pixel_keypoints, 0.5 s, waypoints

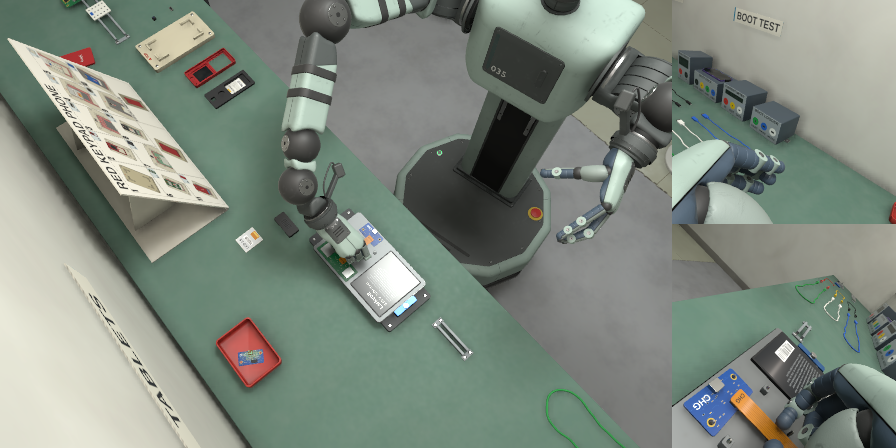R 40 52 1116, 20 39 90, 65 63 -42, 5, tips 15 27 90, 15 51 93, 5 37 58, -8 35 52. L 324 -29 823, -86 26 44, -14 -95 29, 81, tips 13 10 103, 18 -89 104, 3 -89 105, -11 -90 102. Base. Camera 1911, -2 -39 -92

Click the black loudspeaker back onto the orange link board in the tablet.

R509503498513527501526547496t499490501i498512498m500500504r500499504 L807434500 B500500500
